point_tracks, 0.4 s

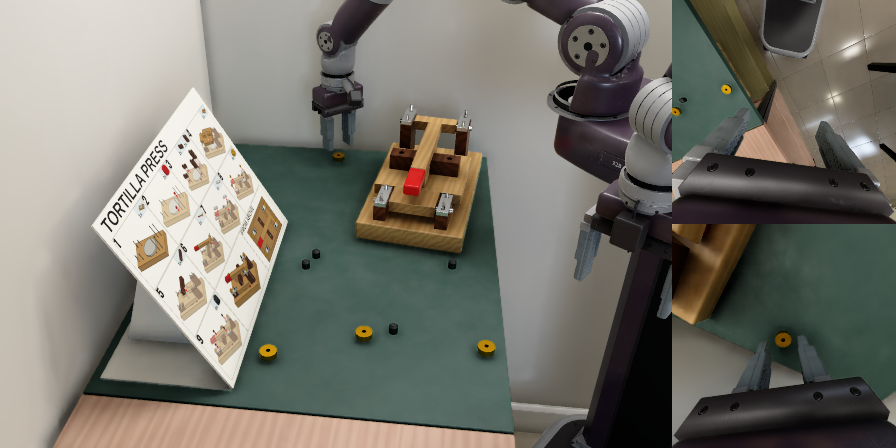R 4 -175 1507, 1 83 55, -84 30 -45, 39. L 347 74 864, 1 83 56, 73 38 -57, 94. Base. Camera 1602, -1 -83 -56
0: (336.7, 86.1, 1.440)
1: (348.8, 136.2, 1.520)
2: (325.2, 143.3, 1.493)
10: (646.9, 199.9, 0.797)
11: (670.7, 305.4, 0.831)
12: (579.6, 265.1, 0.896)
base: (0.000, 0.000, 0.000)

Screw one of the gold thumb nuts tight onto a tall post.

0: (337.4, 99.2, 1.456)
1: (349.2, 148.1, 1.536)
2: (325.9, 155.3, 1.510)
10: (646.9, 199.9, 0.797)
11: (670.6, 305.4, 0.831)
12: (579.5, 265.1, 0.896)
base: (0.000, 0.000, 0.001)
